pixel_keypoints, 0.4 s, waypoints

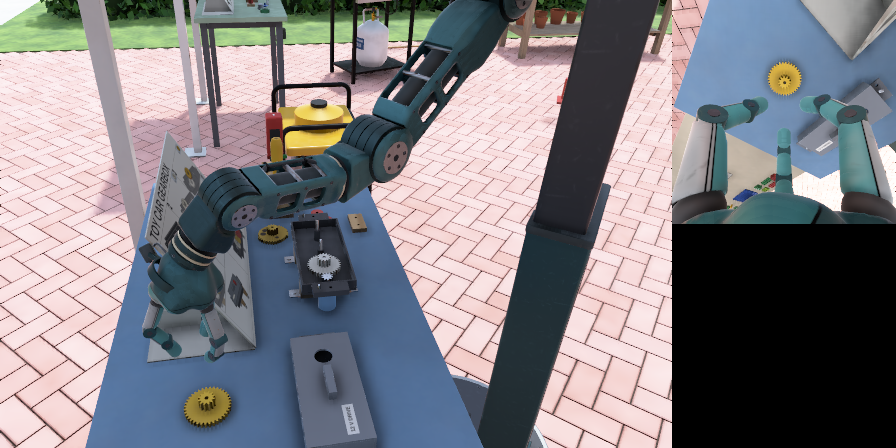R -205 175 795, -1 84 54, 95 -16 28, 44, tips 0 -30 152, 26 15 152, -26 15 153. Base. Camera 727, 1 -84 -54

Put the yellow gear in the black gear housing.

R359658567347750562391733562t500500500i500500500m500500500 B500500500
